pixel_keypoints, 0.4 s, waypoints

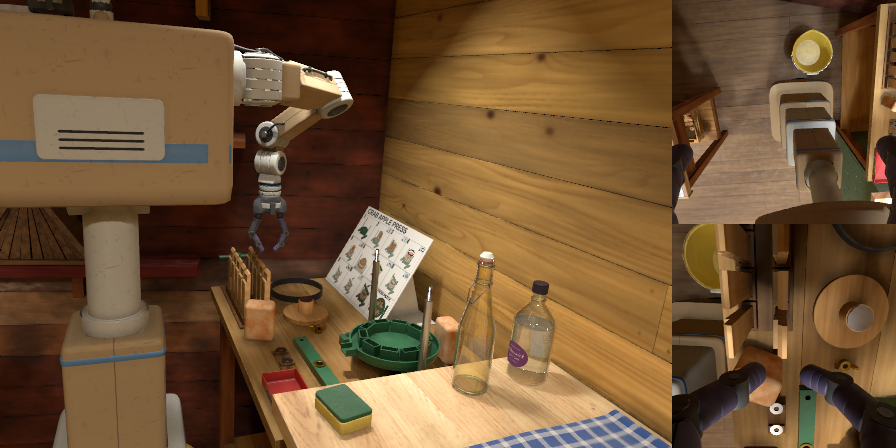R -186 64 1480, -5 97 25, 94 -4 34, 23, tips 0 -21 146, 0 19 147. L -656 -388 1248, -6 97 25, 94 -3 34, 126, tips 0 75 146, 0 -74 147. Base. Camera 1476, 6 -97 -25

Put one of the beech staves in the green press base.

R433492508424556507441553510t500500500i500501500 L216169500254254500185247500 B500500500
